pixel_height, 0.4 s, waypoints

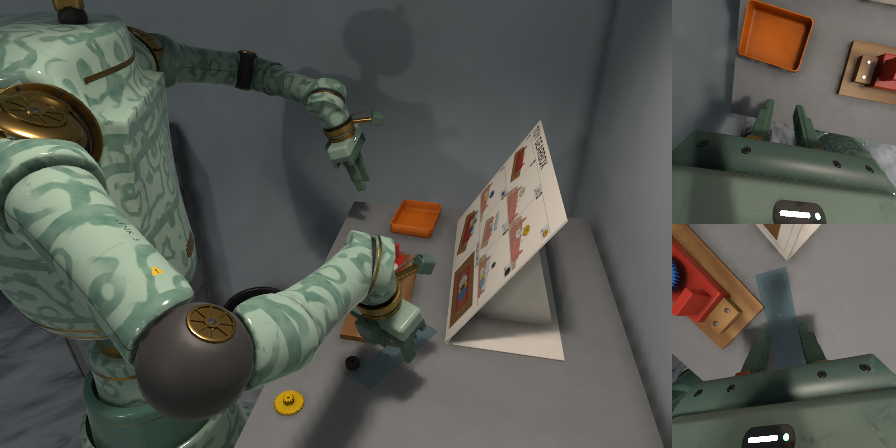R 65 567 566, 22 95 23, 69 1 -72, 39. L 33 492 1019, 33 94 4, -29 14 -95, 28. Base. Camera 623, -3 51 86, 100 6 0

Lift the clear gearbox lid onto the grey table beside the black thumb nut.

R397372019500512499461 L361180131 B500500500
